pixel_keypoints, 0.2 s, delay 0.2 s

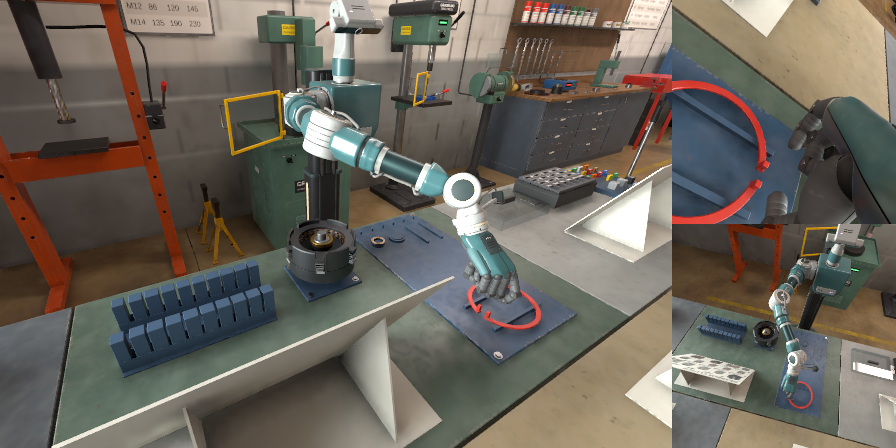R 313 146 687, -2 87 49, 49 43 -76, 26, tips 16 19 106, 16 75 107, 6 44 74, -10 40 66, -21 39 59. Base. Camera 524, 2 -87 -49

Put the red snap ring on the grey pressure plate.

R662544510637603512658626506t500499500i500500500m500500500r500500499l500500500 B500500500
